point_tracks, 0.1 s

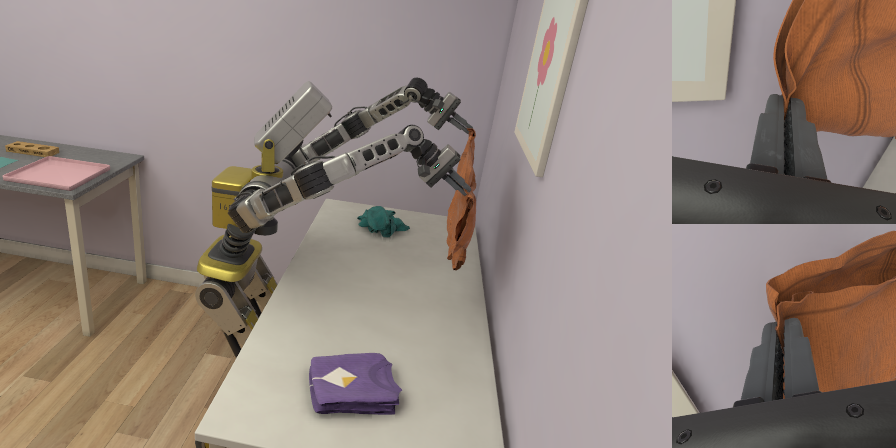R 354 -95 1475, 75 65 12, -64 65 42, 4. L 423 -305 1726, 81 58 8, -55 72 42, 3. Base. Camera 1735, 8 -91 -41
0: (432.4, 159.2, 1.460)
1: (467.3, 185.5, 1.470)
2: (460.9, 191.4, 1.480)
10: (437.0, 105.6, 1.716)
11: (464.5, 130.6, 1.731)
12: (469.3, 124.9, 1.721)
base: (0.000, 0.000, 0.000)

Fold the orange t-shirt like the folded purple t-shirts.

0: (437.9, 161.3, 1.459)
1: (473.2, 187.2, 1.468)
2: (467.9, 192.2, 1.477)
10: (441.7, 107.7, 1.718)
11: (470.3, 131.3, 1.730)
12: (474.3, 126.3, 1.722)
